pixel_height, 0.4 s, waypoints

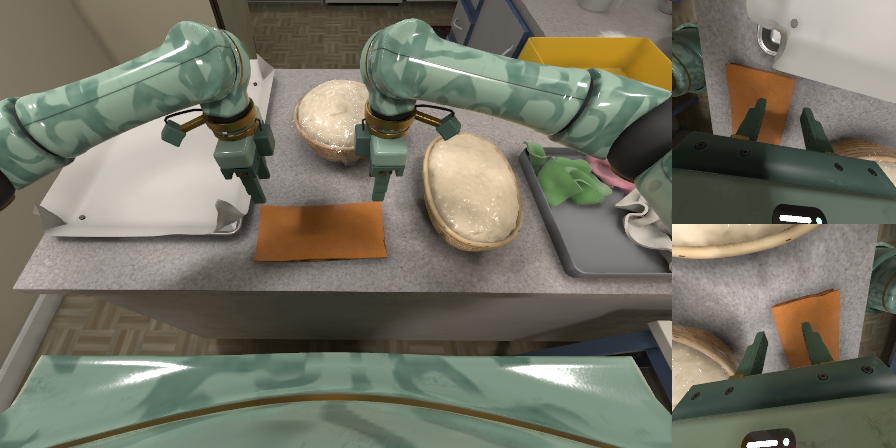R 73 405 318, -1 100 -7, 2 -7 -100, 48. L -134 404 313, 7 99 -8, -1 8 100, 48. Base. Head 0 60. Camera 499, 0 87 50, 100 0 0

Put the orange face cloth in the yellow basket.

R372203019494498500500 L269206019494499502500 B500500500
